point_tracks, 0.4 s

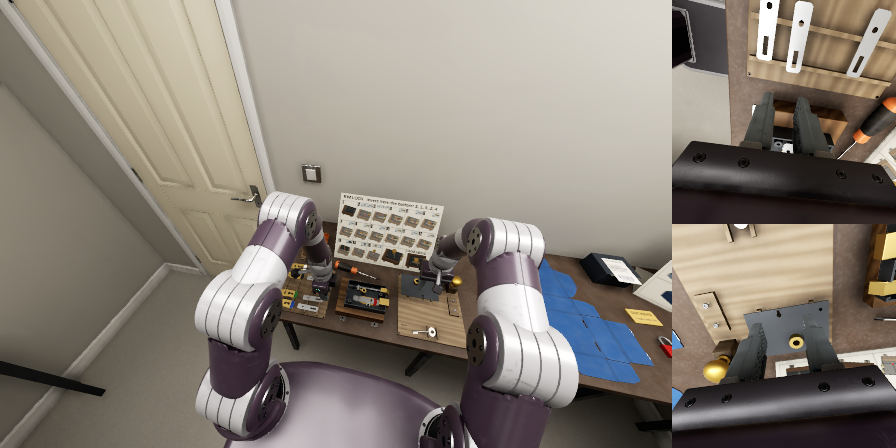R 328 226 804, 0 70 71, -98 -14 14, 42. L -39 252 815, 5 72 70, 20 -69 69, 24. Base. Camera 1748, 0 -71 -70
0: (437.3, 267.0, 0.719)
1: (435.5, 287.4, 0.799)
2: (417.5, 284.3, 0.808)
10: (321.3, 273.7, 0.732)
11: (325.8, 286.7, 0.831)
12: (322.9, 297.7, 0.800)
base: (0.000, 0.000, 0.000)

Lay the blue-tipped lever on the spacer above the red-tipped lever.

0: (437.2, 267.0, 0.718)
1: (435.4, 287.4, 0.799)
2: (417.4, 284.3, 0.808)
10: (289.3, 278.8, 0.740)
11: (296.7, 289.9, 0.843)
12: (292.1, 303.0, 0.806)
